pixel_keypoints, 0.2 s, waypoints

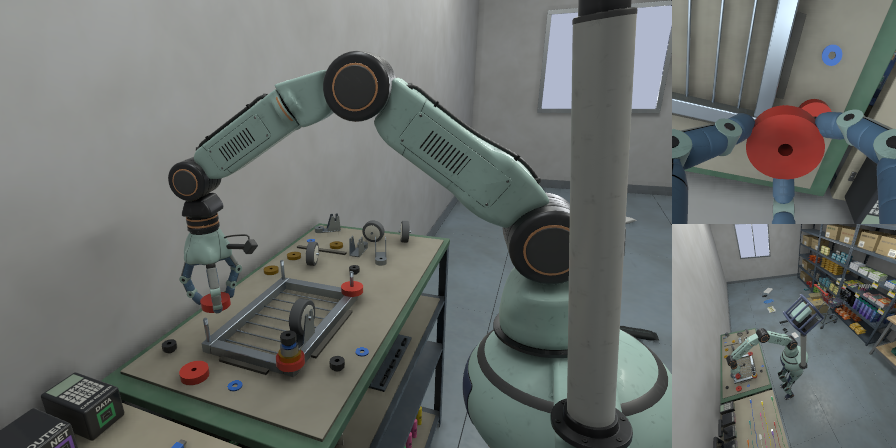R -244 151 916, 6 94 33, -64 29 -71, 52, tips 0 -33 146, 30 17 146, -30 17 146. Base. Camera 607, -4 -94 -34

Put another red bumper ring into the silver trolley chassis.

R358510528379583521355599534t500514496i483489493m517491493 B500500500
